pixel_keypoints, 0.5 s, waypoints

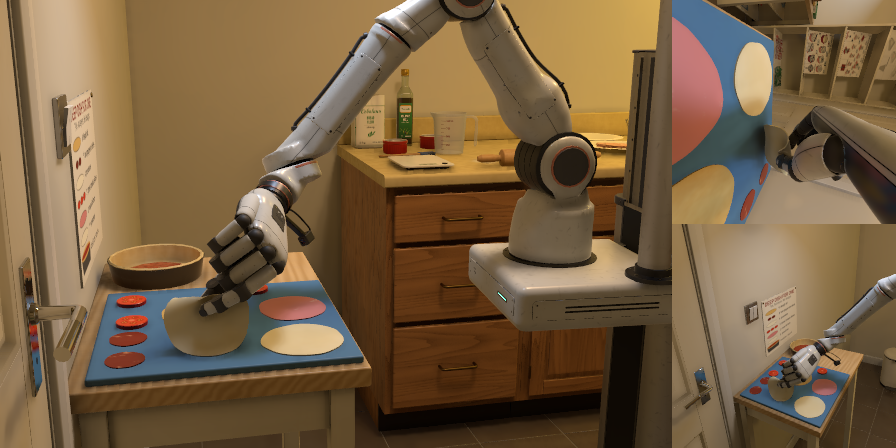R -194 113 1143, -74 64 -22, 44 21 -87, 0, tips 23 72 173, 21 94 177, 9 64 89, -14 61 79, -31 59 72. Base. Camera 451, -1 -97 -23

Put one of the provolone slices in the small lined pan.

R417455526356525532360531529t500505498i502490498m500500500r499500500l501500500 B500500500
